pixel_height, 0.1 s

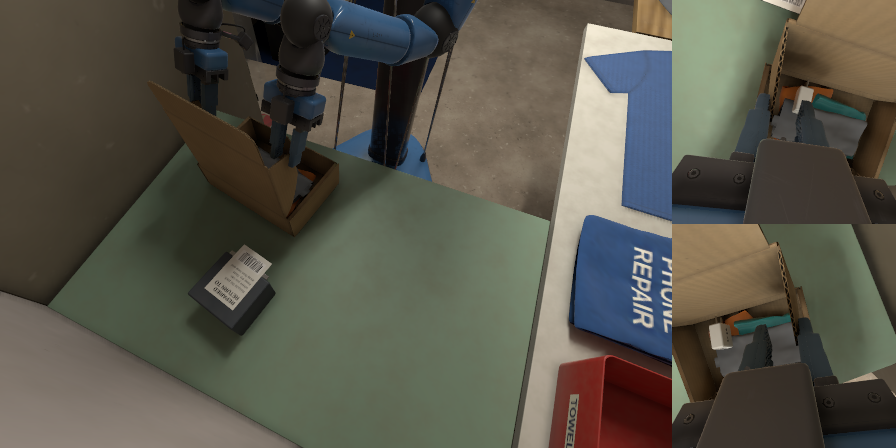R -284 486 529, -25 90 -36, -77 5 64, 29. L -105 486 406, -25 90 -36, -87 -5 49, 29. Base. Camera 702, -2 88 47, 100 2 0

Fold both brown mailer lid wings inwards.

R199106216502493502499 L290156216499507497499 B500500500
